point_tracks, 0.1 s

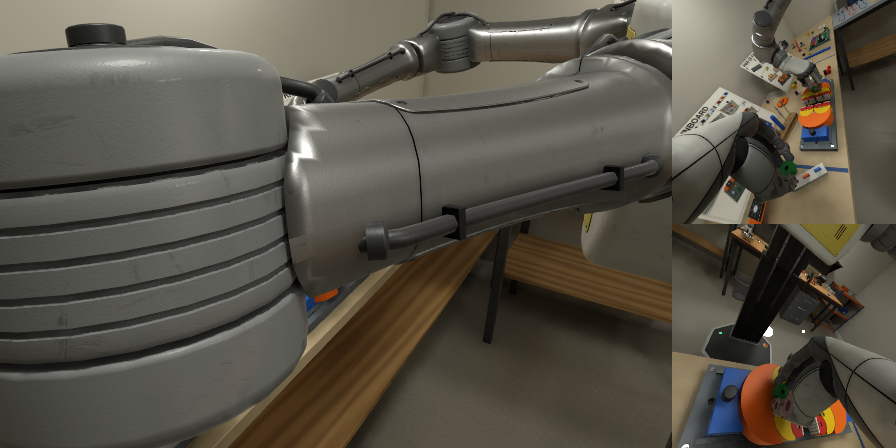R 13 17 973, 1 89 46, 52 39 -76, 16, tips 16 34 134, 26 65 135, 7 67 135, -11 44 69. L -139 55 668, 0 89 45, 6 45 -89, 16, tips 16 -33 134, 26 -65 135, 7 -66 135, -11 -47 60. Base. Camera 533, 0 -89 -45
0: (341.8, 173.9, 0.918)
1: (337.0, 228.0, 0.987)
2: (347.0, 235.7, 0.960)
3: (0.016, 0.034, 0.134)
4: (0.026, 0.065, 0.135)
5: (0.007, 0.067, 0.135)
6: (-0.011, 0.044, 0.069)
10: (220.3, 179.8, 0.614)
11: (228.1, 271.5, 0.652)
12: (231.4, 257.2, 0.684)
13: (0.016, -0.033, 0.134)
14: (0.026, -0.065, 0.135)
15: (0.007, -0.066, 0.135)
16: (-0.011, -0.047, 0.060)
base: (0.000, 0.000, 0.000)

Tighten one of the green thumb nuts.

0: (342.1, 172.8, 0.919)
1: (340.3, 228.8, 0.982)
2: (343.4, 233.8, 0.963)
3: (0.017, 0.048, 0.129)
4: (0.024, 0.058, 0.132)
5: (0.006, 0.059, 0.132)
6: (-0.011, 0.044, 0.066)
10: (220.4, 180.0, 0.614)
11: (228.9, 268.5, 0.659)
12: (230.9, 260.3, 0.678)
13: (0.011, -0.049, 0.129)
14: (0.024, -0.057, 0.132)
15: (0.007, -0.058, 0.131)
16: (-0.012, -0.046, 0.060)
